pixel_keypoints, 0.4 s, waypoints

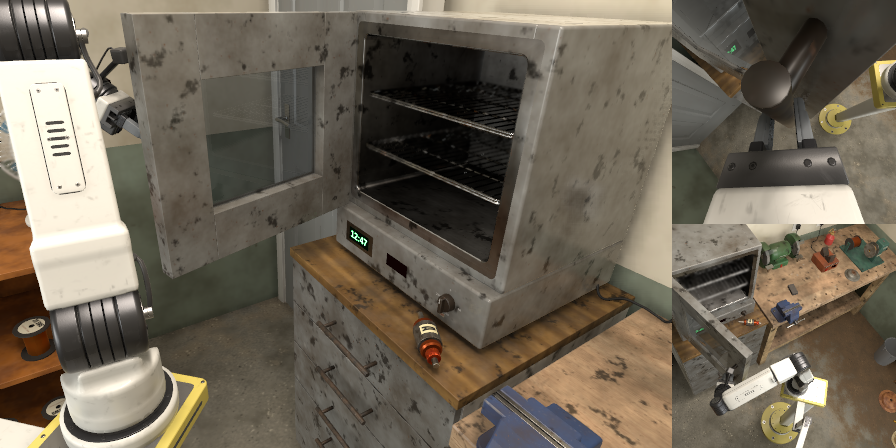R -325 -158 813, 80 58 17, -13 44 -89, 22. Camera 610, 3 -89 -45

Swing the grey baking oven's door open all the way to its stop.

R250289578311343580308347605
